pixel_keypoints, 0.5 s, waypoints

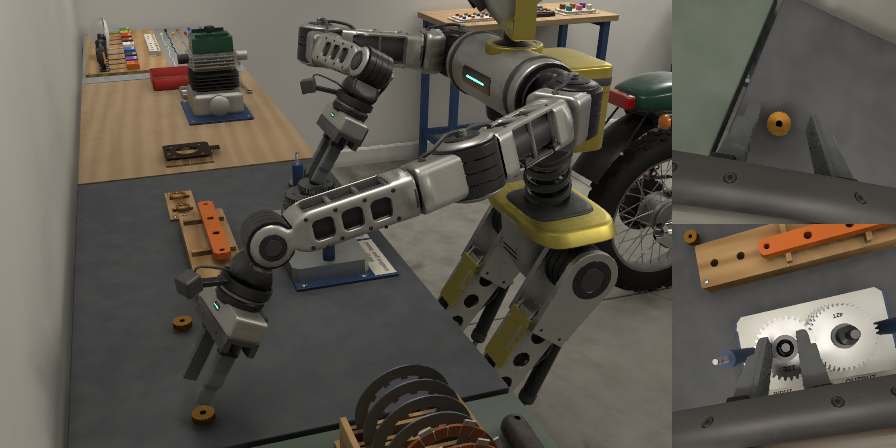R -35 -90 1334, -46 85 23, -29 -39 87, 26. L -175 203 958, -44 88 16, -45 -37 81, 48. Base. Camera 648, -1 -91 -42

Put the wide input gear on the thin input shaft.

R511348506481440514478434497 L402613500
